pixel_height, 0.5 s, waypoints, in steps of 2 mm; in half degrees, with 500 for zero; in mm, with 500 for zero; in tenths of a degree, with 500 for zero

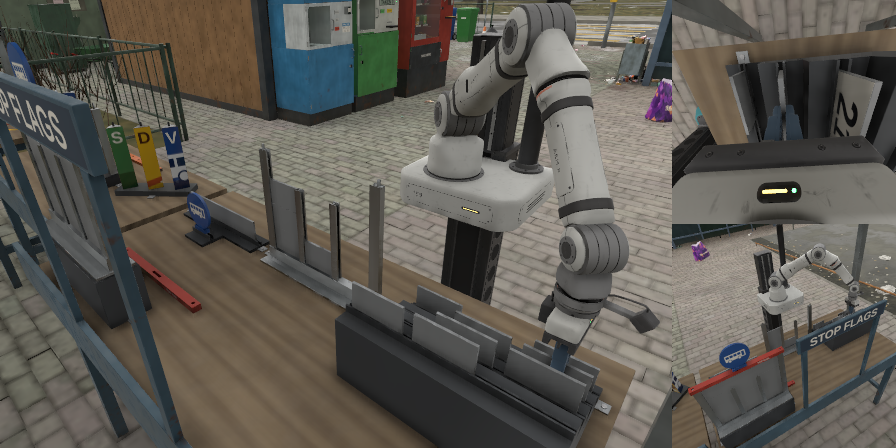R 357 555 517, 0 100 -1, -68 -1 -73, 5. Base. Camera 1415, -1 48 88, 100 3 0

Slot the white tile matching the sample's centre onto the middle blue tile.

R563345449500500500495 B500500500
